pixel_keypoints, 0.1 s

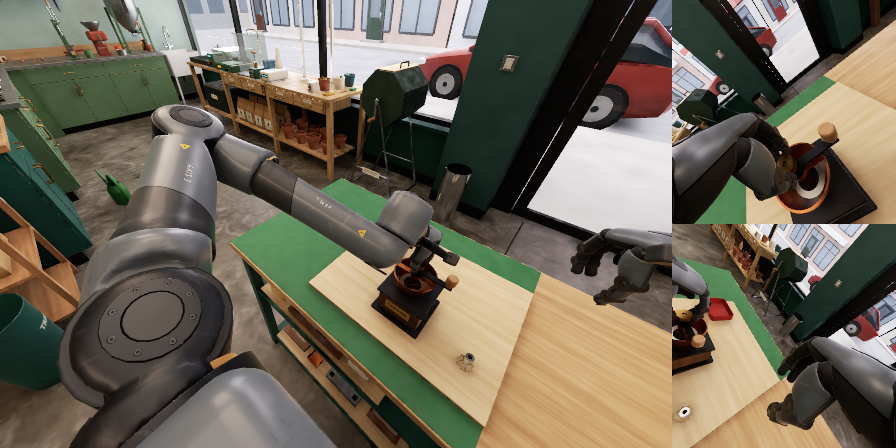R 415 93 400, 1 76 65, 26 -63 73, 41, tips 17 18 123, 26 75 125, 6 76 125, -13 40 67. L 195 90 582, 1 76 65, -66 49 -57, 22, tips 16 -27 124, 25 -66 125, 6 -65 124, -14 -43 56. Camera 1470, 0 -75 -66

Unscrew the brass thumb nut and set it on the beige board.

R817502502766610497745562505t500500500i500500500m500500500r500501500 L594498503583562507582549500t504486497i499508498m500504499r500500500
